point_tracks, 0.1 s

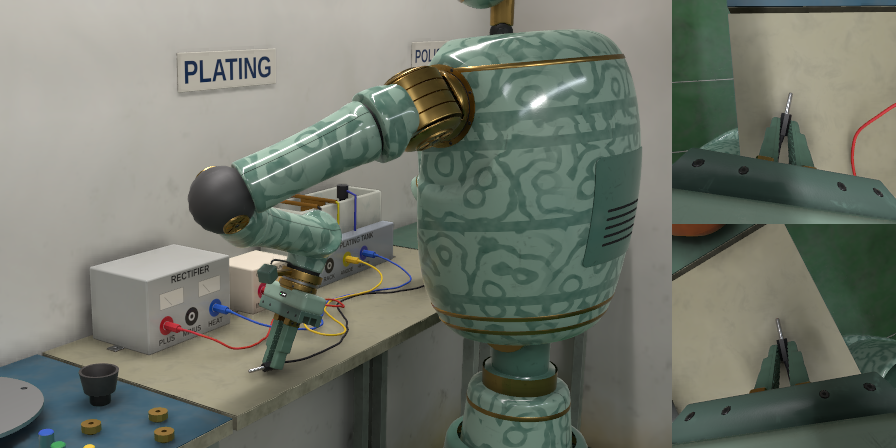R 260 100 2065, 28 85 45, 65 17 -74, 13. L -101 221 1530, -31 95 -3, -62 -18 77, 13. Base. Camera 578, 1 -97 -22
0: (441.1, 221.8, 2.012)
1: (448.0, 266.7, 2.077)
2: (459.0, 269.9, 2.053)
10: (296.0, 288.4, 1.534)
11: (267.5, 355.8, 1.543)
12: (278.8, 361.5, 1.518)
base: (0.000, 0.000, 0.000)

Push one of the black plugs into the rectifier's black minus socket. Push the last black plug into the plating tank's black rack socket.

0: (440.1, 210.5, 1.996)
1: (445.8, 256.1, 2.061)
2: (453.5, 257.7, 2.049)
10: (296.0, 275.7, 1.528)
11: (268.7, 343.6, 1.536)
12: (274.7, 347.3, 1.519)
